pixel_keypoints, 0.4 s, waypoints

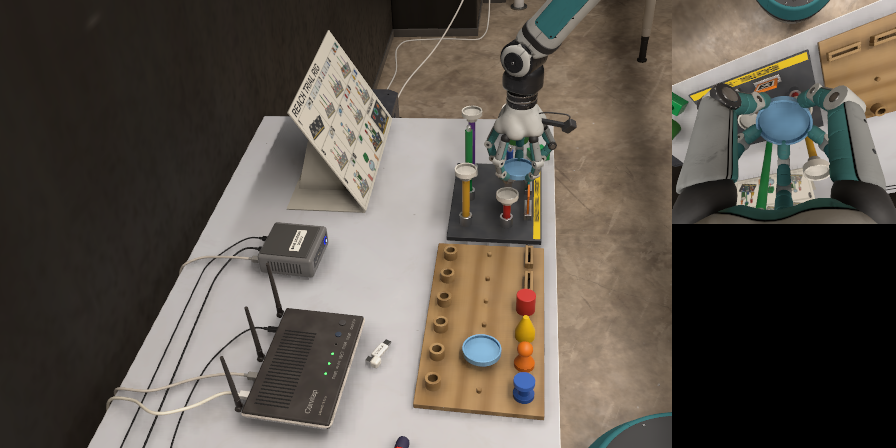R 380 -120 1630, 10 79 60, -99 13 -2, 61, tips 0 -39 145, 37 -12 146, 22 32 146, -23 31 146, -36 -12 146. Base. Camera 1087, -10 -79 -61

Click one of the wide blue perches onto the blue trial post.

R684287567696358562666359568t500526488i462514479m478468480r523470481l536512480 B500500500
